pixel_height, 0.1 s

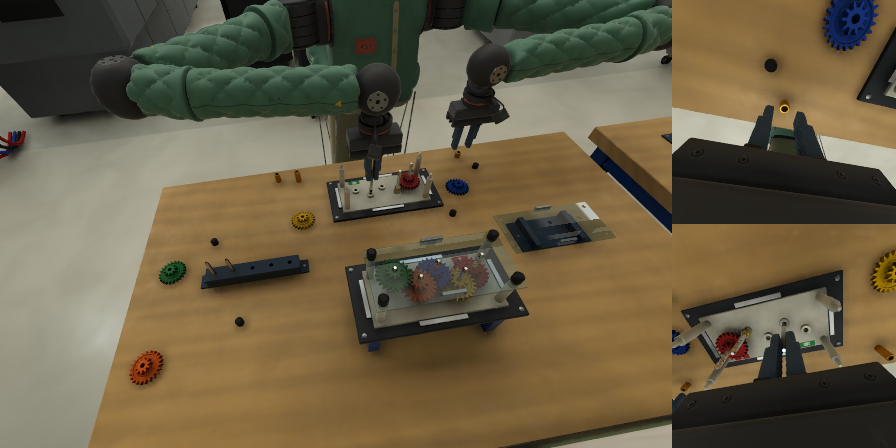R 60 499 532, 0 100 -1, -99 0 -15, 7. L 320 539 685, 0 100 0, -99 0 -15, 28. Camera 587, -4 79 61, 100 5 0

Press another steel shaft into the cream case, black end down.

R371176081500500500493 L461142048500500500500
